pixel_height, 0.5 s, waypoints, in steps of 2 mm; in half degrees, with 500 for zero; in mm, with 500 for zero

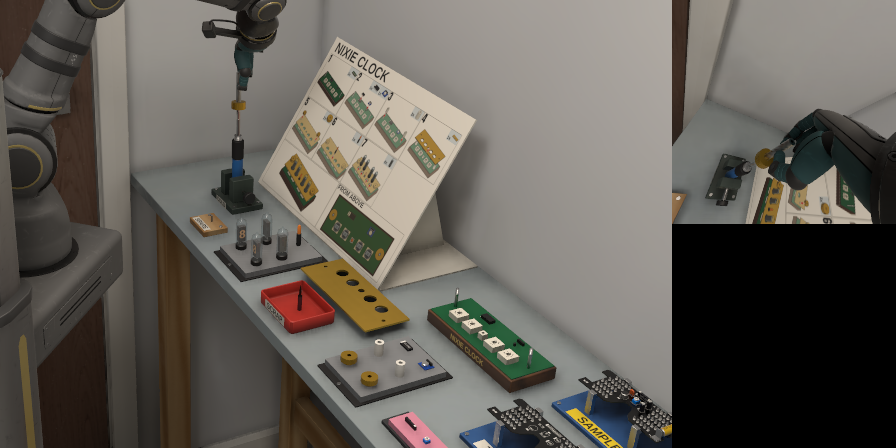R -121 650 1729, -6 100 -5, -9 5 99, 0, tips 15 29 90, 16 46 92, 6 37 56. Camera 1659, 3 46 89, 100 -6 0

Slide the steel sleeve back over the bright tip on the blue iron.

R241091503490500499500t501503499i501497498m500500501
